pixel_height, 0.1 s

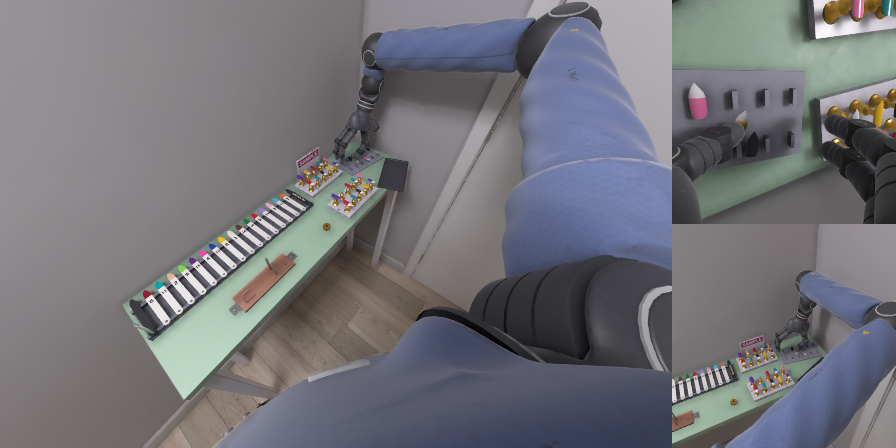R 53 527 801, -27 94 -21, -73 -35 -59, 81, tips 0 -52 177, 15 51 178, -15 51 178. Base. Camera 572, 0 77 64, 100 0 0

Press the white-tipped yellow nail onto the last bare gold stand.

R348155045500500500500t500501500i500500500m500500500
